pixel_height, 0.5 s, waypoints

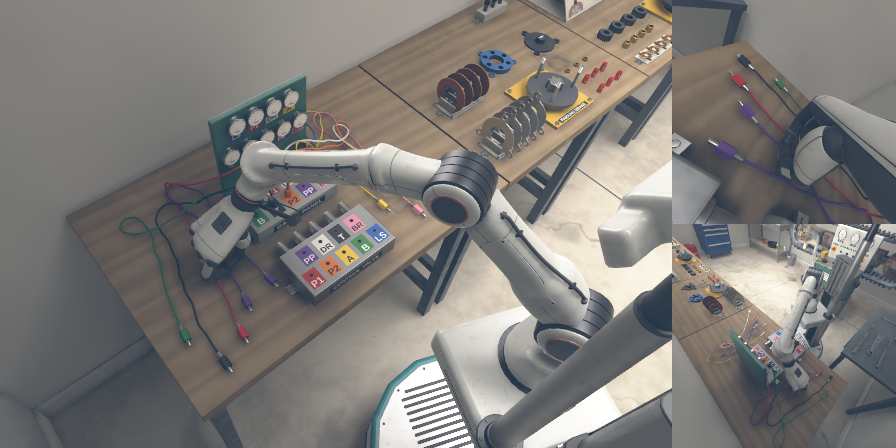R -202 1058 605, -5 100 5, -73 0 -68, 0, tips 24 62 155, 26 80 157, 9 65 88, -14 62 79, -32 60 71. Base. Camera 1059, 4 82 57, 100 -5 0

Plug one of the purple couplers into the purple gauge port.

R227268002500500500520t500475500i498515499m499497517r500495515l501495513 B500500500
